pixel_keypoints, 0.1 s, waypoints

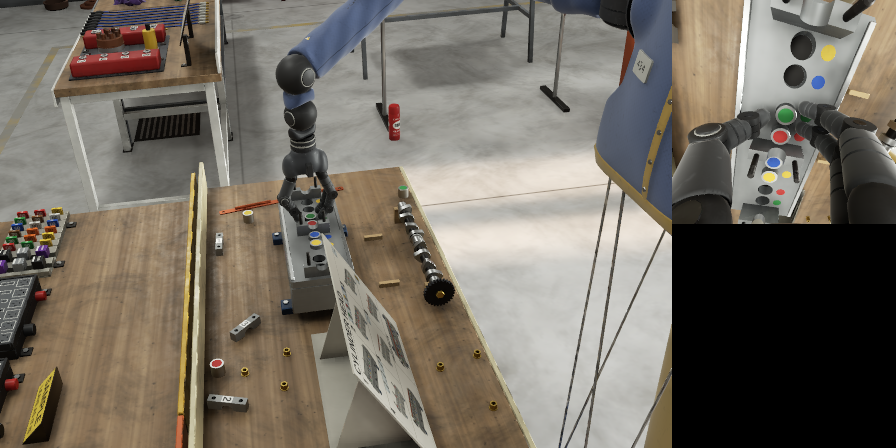R -67 -31 1858, 6 84 53, 95 -21 23, 35, tips 0 -30 177, 15 28 179, -15 27 178. Base. Camera 1081, -5 -85 -52

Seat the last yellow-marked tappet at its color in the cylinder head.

R469416501460483500484476501t500499500i500502500m500503500 B500500500
